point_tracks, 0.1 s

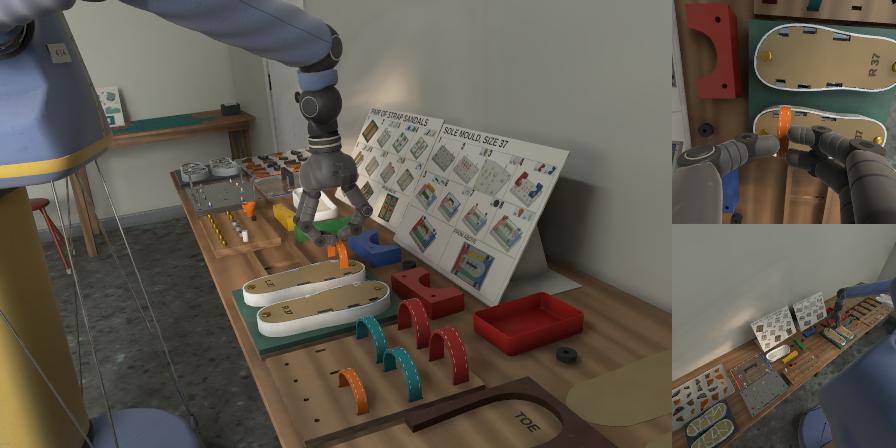R 0 32 1118, 10 94 32, -93 20 -29, 7, tips 0 -17 159, 15 13 161, -15 13 160. Base. Camera 474, -9 -94 -32
0: (328.2, 179.8, 1.080)
1: (341.5, 238.2, 1.122)
2: (328.2, 241.2, 1.114)
3: (0.000, -0.017, 0.159)
4: (0.015, 0.013, 0.161)
5: (-0.015, 0.013, 0.160)
base: (0.000, 0.000, 0.000)

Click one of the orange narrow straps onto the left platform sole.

0: (329.6, 179.4, 1.100)
1: (340.9, 237.0, 1.142)
2: (331.4, 239.2, 1.136)
3: (0.000, -0.007, 0.154)
4: (0.015, 0.006, 0.157)
5: (-0.015, 0.005, 0.156)
